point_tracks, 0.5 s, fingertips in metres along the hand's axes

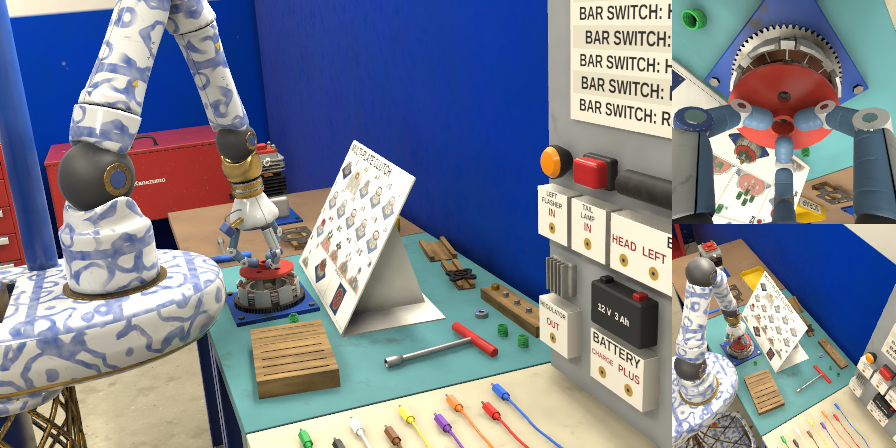R -136 79 1462, 18 91 37, -56 -21 80, 22, tips 0 -20 132, 16 10 132, -16 9 132. Base. Camera 1355, -9 -96 -28
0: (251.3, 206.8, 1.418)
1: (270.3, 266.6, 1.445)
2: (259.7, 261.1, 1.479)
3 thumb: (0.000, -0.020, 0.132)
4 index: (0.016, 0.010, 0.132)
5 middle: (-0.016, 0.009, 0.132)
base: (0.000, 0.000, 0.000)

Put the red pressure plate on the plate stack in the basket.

0: (250.8, 208.3, 1.418)
1: (267.9, 267.1, 1.451)
2: (261.1, 263.5, 1.473)
3 thumb: (0.000, -0.012, 0.126)
4 index: (0.002, 0.003, 0.122)
5 middle: (-0.005, 0.002, 0.123)
